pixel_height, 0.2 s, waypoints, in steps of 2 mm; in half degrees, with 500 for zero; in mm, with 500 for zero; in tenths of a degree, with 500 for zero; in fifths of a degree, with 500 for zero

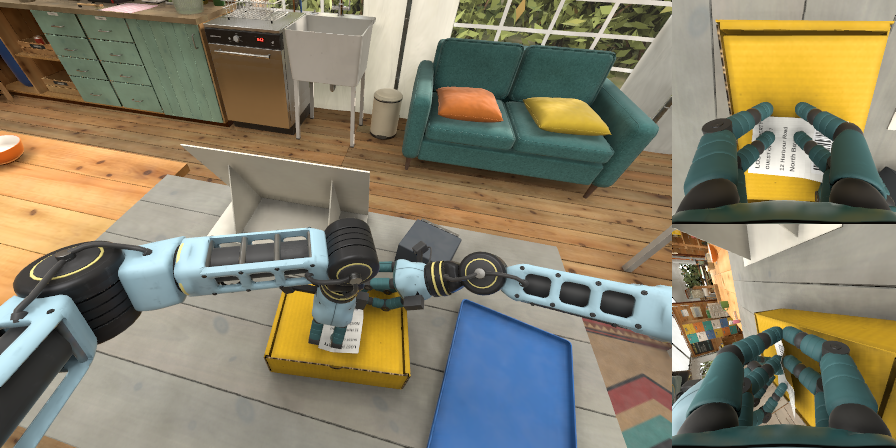R 63 507 315, -81 55 20, 53 84 -13, 0, tips 19 -8 130, 19 5 130, -19 6 131, -19 -7 131. L -9 517 244, -15 99 2, 12 0 99, 22, tips 19 19 131, 19 -19 131, -19 -18 131, -19 19 131. Base. Head -6 46. Camera 1394, 1 72 70, 100 -2 0

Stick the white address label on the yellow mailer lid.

R363287444500500500500t500501500i500497499m500495499r500505497 L325325435500500500499i500500500m500499501r500500500 B500500500
